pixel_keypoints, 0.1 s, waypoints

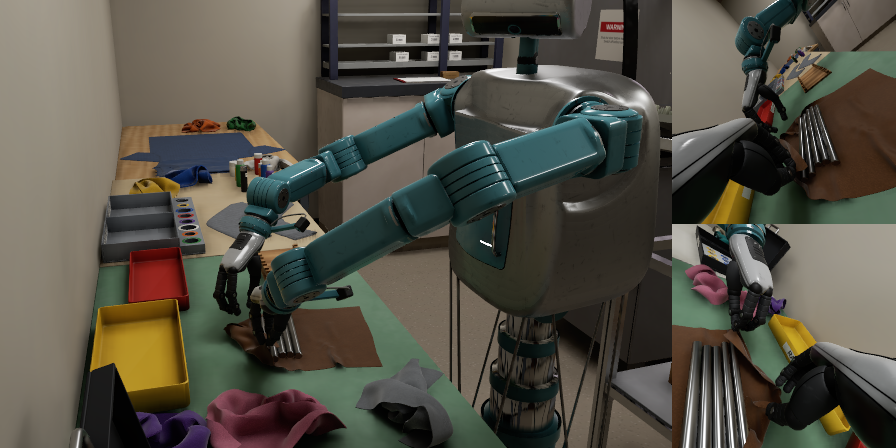R -178 154 1257, 3 98 20, -60 18 -78, 26, tips 15 27 124, 21 67 125, 4 68 125. L -114 197 1134, -10 88 47, 51 45 -74, 0, tips 16 -44 122, 21 -53 124, 4 -53 124. Base. Camera 589, 0 -95 -31

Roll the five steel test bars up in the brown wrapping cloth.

R403534497413619499400629500t500499500i500499500m500498500 L437582501435675499429663502t501496498i500505498m500501500 B500500500
